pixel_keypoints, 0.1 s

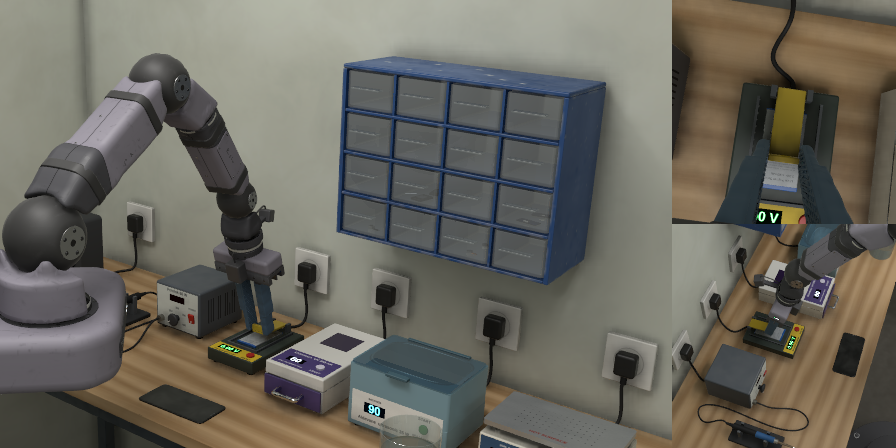R -146 191 1753, 11 87 49, 82 20 -54, 30. Camera 772, 4 -95 -30

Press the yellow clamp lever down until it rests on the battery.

R414577502414652500430660503
